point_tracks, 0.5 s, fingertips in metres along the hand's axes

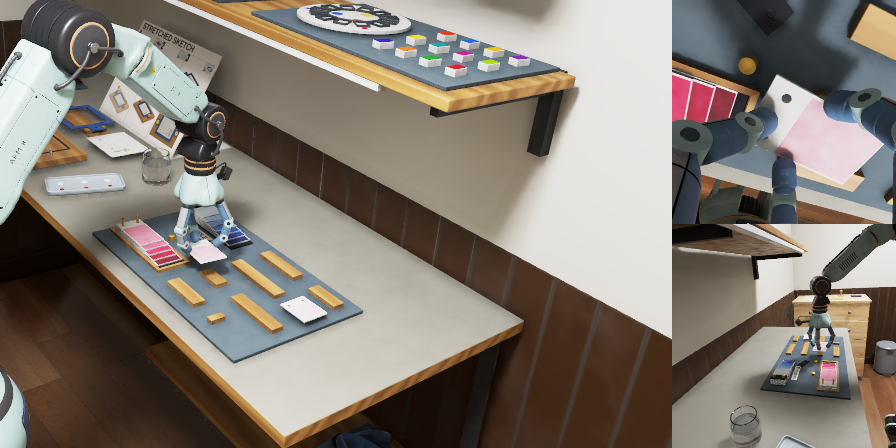R -274 31 1587, -10 89 44, 54 42 -73, 40, tips 0 -13 146, 31 19 147, -30 18 147. Base. Camera 833, 10 -89 -44
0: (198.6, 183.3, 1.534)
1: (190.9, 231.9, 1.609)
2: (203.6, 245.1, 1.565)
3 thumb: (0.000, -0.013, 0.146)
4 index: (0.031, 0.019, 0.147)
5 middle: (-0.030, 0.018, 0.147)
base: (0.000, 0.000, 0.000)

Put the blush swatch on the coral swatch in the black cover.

0: (162.1, 165.7, 1.589)
1: (156.9, 214.5, 1.659)
2: (166.8, 223.9, 1.627)
4 index: (0.018, 0.016, 0.144)
5 middle: (-0.015, 0.015, 0.143)
